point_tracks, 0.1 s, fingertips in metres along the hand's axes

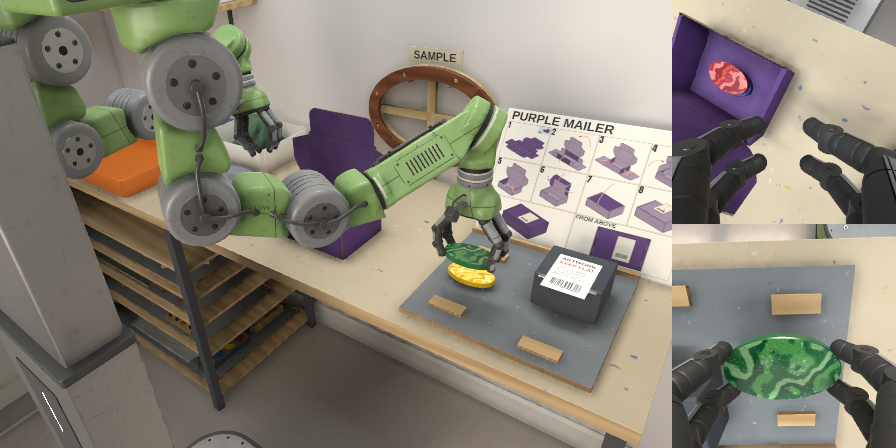R 252 54 961, 7 86 51, -79 -27 56, 81, tips 19 -51 147, 18 47 147, -18 45 146, -18 -46 146. L -183 -193 1283, 26 92 30, -93 16 34, 30, tips 18 23 146, 18 -23 146, -18 -23 146, -18 22 146. Base. Camera 682, -7 -85 -51
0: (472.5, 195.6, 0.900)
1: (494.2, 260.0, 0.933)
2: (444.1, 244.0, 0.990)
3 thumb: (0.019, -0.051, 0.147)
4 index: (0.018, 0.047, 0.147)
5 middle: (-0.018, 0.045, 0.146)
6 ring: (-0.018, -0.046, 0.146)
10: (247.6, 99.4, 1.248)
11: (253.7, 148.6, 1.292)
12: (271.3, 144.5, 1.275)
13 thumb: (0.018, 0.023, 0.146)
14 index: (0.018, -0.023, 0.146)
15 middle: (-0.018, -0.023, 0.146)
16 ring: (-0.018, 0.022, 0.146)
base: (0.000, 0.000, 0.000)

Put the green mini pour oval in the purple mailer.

0: (448.1, 185.7, 0.936)
1: (465.8, 246.9, 0.974)
2: (425.7, 234.1, 1.022)
3 thumb: (0.019, -0.042, 0.147)
4 index: (0.018, 0.033, 0.146)
5 middle: (-0.018, 0.034, 0.146)
6 ring: (-0.018, -0.033, 0.146)
10: (247.2, 95.2, 1.257)
11: (253.9, 144.9, 1.289)
12: (271.8, 139.4, 1.277)
16 ring: (-0.018, 0.023, 0.146)
